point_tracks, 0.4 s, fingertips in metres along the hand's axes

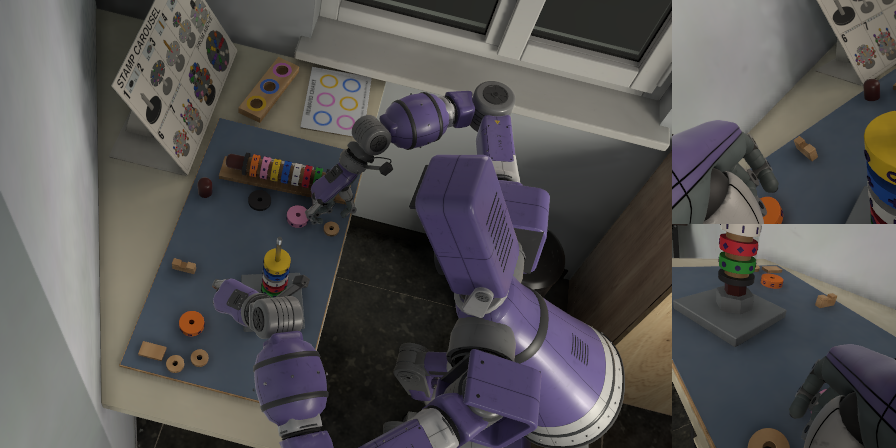R -9 -7 1789, 2 77 64, -92 27 -29, 27, tips 16 18 106, 16 76 108, 6 44 74, -10 40 66. L -180 156 1532, 1 31 95, 87 47 -16, 29, tips 16 -16 107, 16 -78 108, 7 -43 74, -10 -40 66. Base. Camera 1539, 12 -53 -84
0: (329.5, 177.7, 1.713)
1: (340.3, 217.4, 1.796)
2: (321.3, 222.9, 1.783)
3 thumb: (0.016, 0.018, 0.106)
4 index: (0.016, 0.076, 0.108)
5 middle: (0.006, 0.044, 0.074)
6 ring: (-0.010, 0.040, 0.066)
10: (234.4, 289.0, 1.418)
11: (253.3, 309.3, 1.528)
12: (231.9, 297.1, 1.536)
13 thumb: (0.016, -0.016, 0.107)
14 index: (0.016, -0.078, 0.108)
15 middle: (0.007, -0.043, 0.074)
16 ring: (-0.010, -0.040, 0.066)
base: (0.000, 0.000, 0.000)

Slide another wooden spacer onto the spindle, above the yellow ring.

0: (329.5, 177.9, 1.713)
1: (340.3, 217.6, 1.797)
2: (321.3, 223.1, 1.783)
4 index: (0.016, 0.076, 0.107)
10: (206.6, 319.4, 1.458)
11: (223.6, 341.9, 1.564)
12: (204.8, 329.8, 1.573)
13 thumb: (0.017, -0.018, 0.107)
14 index: (0.016, -0.075, 0.107)
15 middle: (0.006, -0.043, 0.074)
16 ring: (-0.010, -0.041, 0.066)
